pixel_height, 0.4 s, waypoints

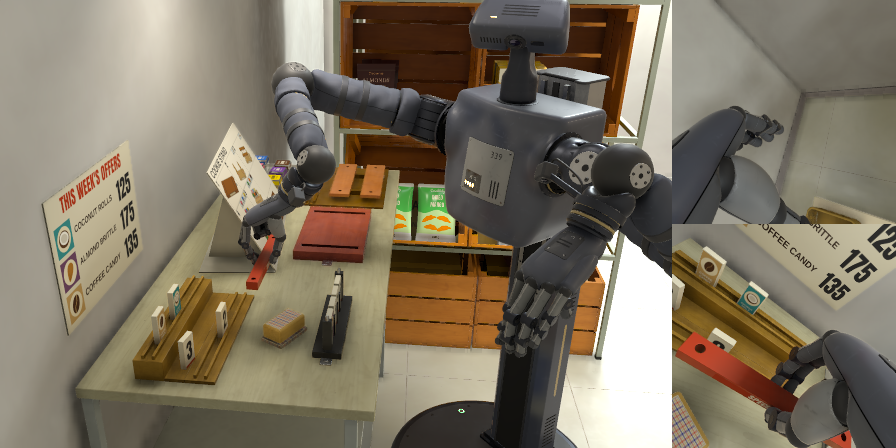R -145 613 1192, -1 100 0, -99 -1 14, 18, tips 15 29 124, 24 62 125, 7 62 125, -10 43 56, -22 42 51. L 262 485 748, 0 100 0, 83 0 55, 96, tips 15 12 123, 21 -106 124, 4 -106 125, -13 -107 122, -28 -104 102. Camera 752, 0 41 91, 100 0 0

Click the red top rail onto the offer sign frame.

R310264136500499499485t501511497i499494498m499497499r500499500l500500500 L536324267
